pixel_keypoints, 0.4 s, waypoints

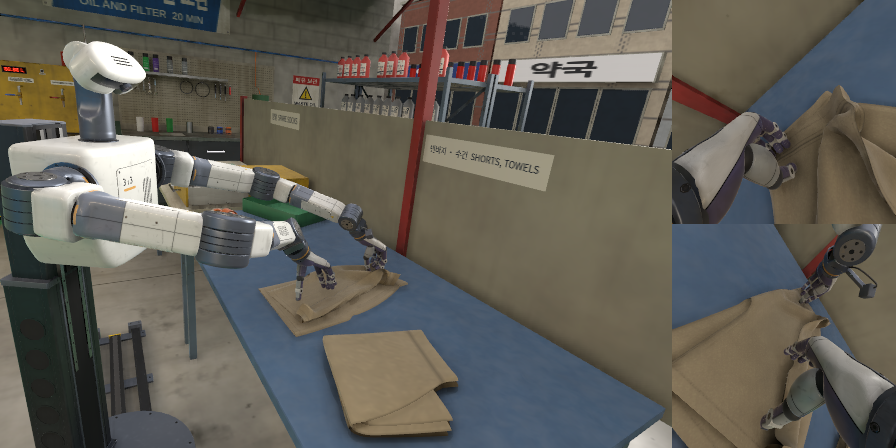R -70 196 1139, 3 98 21, 64 -18 74, 96, tips 15 -10 123, 21 104 125, 4 104 125, -13 105 122, -28 100 105. L 136 160 1386, -7 95 31, -91 6 -41, 24, tips 15 -28 124, 21 -66 125, 4 -66 125, -13 -61 122, -28 -63 109. Base. Camera 580, 8 -95 -30

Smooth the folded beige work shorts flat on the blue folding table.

R474541501462608502489590501t500500500i500500500m500500500r500500500l499503498 L540520501529568499543566503t500501500i500500500m500500500r500500500l500500500
